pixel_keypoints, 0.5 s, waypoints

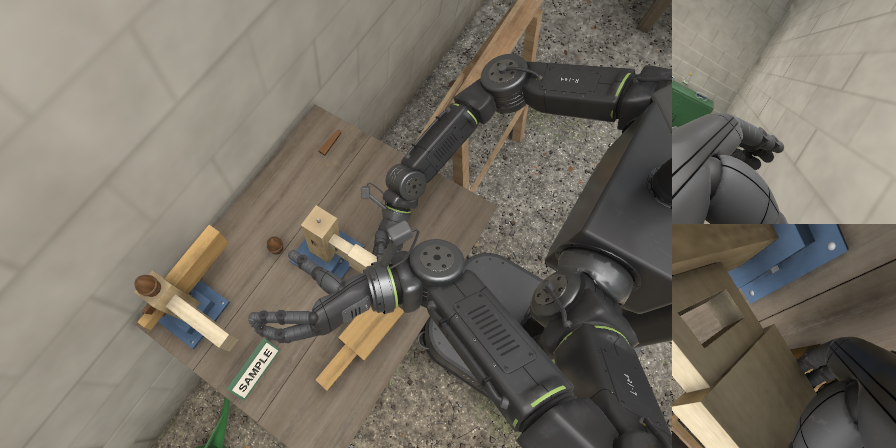R 86 97 1033, -30 89 -34, 0 36 93, 78, tips 3 -9 103, 17 83 104, -1 82 110, -17 80 103, -26 96 80. L -74 79 584, -91 -28 32, 41 -74 53, 81, tips 13 10 103, 18 -89 104, 3 -90 105, -11 -90 102, -24 -88 86. Base. Camera 1147, -6 -36 -93

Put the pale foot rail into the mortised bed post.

R547487503534550510532566496t501532503i501487501m501492500r501486500l503500500 L528641500459546500421643499 B500500500
